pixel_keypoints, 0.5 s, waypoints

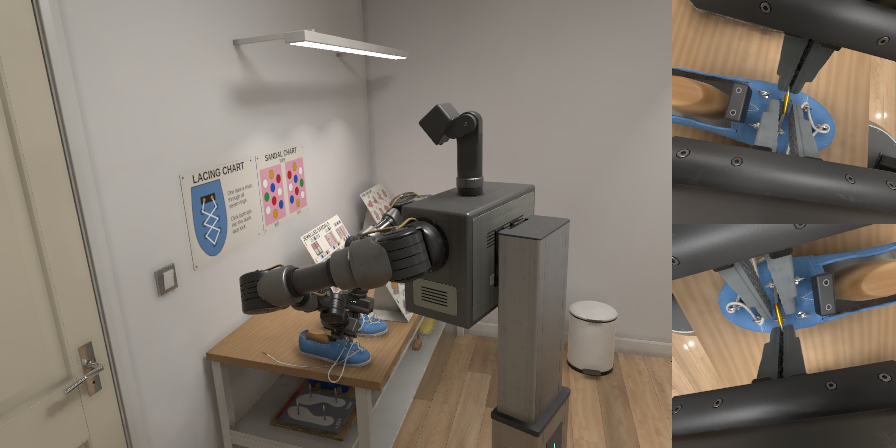R 56 357 1631, -12 98 17, -89 -18 41, 2. L 39 373 1602, 23 59 77, 90 18 -41, 13. Base. Camera 852, -7 -96 -25

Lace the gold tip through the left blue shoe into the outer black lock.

R520606500518656501514656499 L503643500513667501508665498 B500500500
